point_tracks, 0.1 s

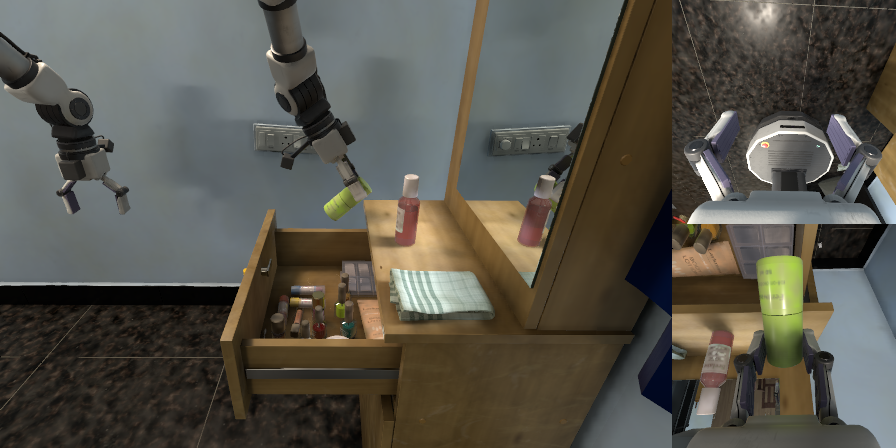R 44 -74 745, 51 75 42, -3 -47 88, 39. L -506 -25 783, -1 88 47, 100 1 0, 96. Camera 1009, 1 -88 -48
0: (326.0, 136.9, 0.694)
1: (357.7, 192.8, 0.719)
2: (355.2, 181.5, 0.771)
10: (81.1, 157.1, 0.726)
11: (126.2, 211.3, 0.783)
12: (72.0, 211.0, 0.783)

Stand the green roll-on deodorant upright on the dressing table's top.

0: (322.6, 131.5, 0.691)
1: (363.3, 177.8, 0.725)
2: (362.4, 174.3, 0.743)
10: (81.1, 157.1, 0.726)
11: (126.3, 211.3, 0.783)
12: (72.1, 211.0, 0.783)
